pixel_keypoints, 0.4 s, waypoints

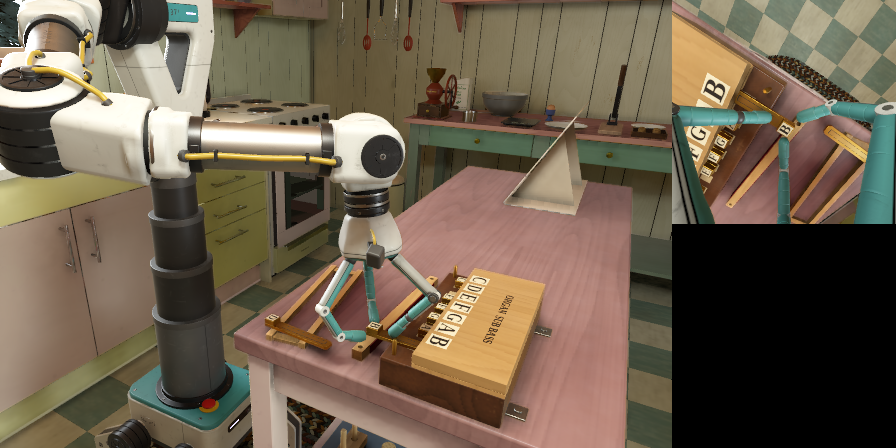R 60 176 701, 9 95 29, -88 -6 48, 38, tips 0 -25 167, 22 13 167, -23 13 168. Base. Camera 438, 1 -94 -35

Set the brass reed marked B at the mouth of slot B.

R529564507553672534519685474t500501500i497499499m502498499 B500500500
